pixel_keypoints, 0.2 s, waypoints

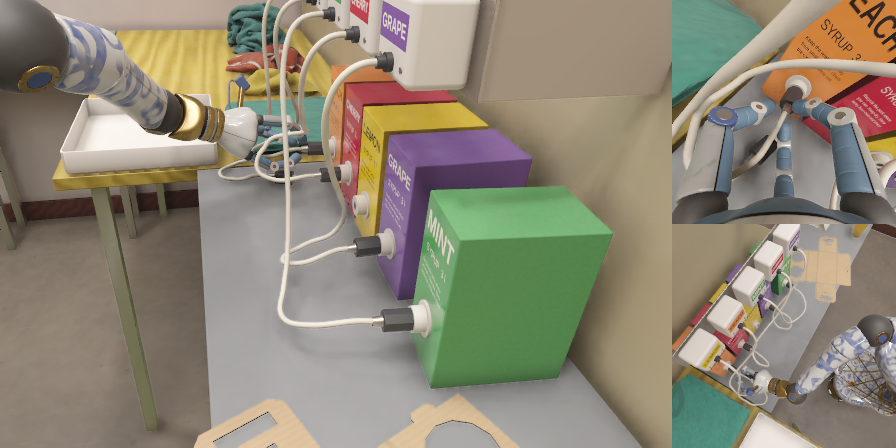R -78 -147 985, 84 14 53, 43 43 -79, 24, tips 0 -20 146, 17 10 146, -18 10 147. Camera 474, 4 -85 -53

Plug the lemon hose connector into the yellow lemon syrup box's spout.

R394339483451362486459373480t500500500i500500500m500500500
